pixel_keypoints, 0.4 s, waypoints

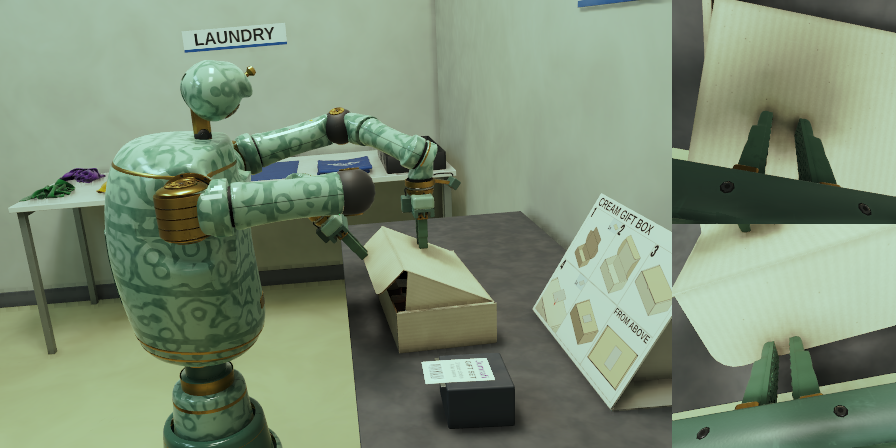R 62 68 1566, 68 70 21, 1 27 -96, 13. L 205 41 1559, 7 96 27, 2 27 -96, 24. Base. Camera 638, -8 -96 -27

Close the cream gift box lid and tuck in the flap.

R497491501529540501530548501 L583451500586528502583521498 B500500500
